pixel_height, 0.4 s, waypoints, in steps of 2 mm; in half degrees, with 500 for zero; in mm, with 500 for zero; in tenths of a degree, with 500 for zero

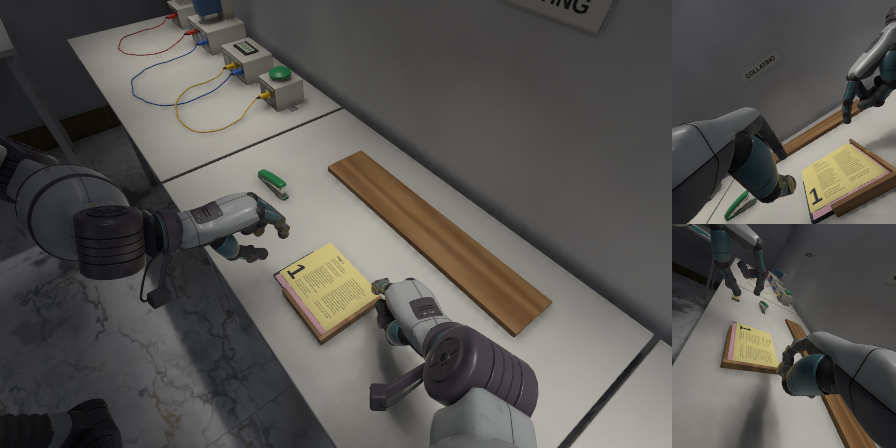R 99 596 294, -2 98 17, -14 -18 97, 0, tips 44 96 117, 40 136 150, 8 50 80. L -118 541 438, 41 86 29, -70 50 -51, 17, tips 21 -32 153, 23 -84 155, 9 -54 93. Base. Camera 1453, 0 75 66, 100 0 0

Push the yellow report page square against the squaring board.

R352350411500500500500t500500500m500500501 L269241456500500500500t500500500i499499500m500500500 B500500500
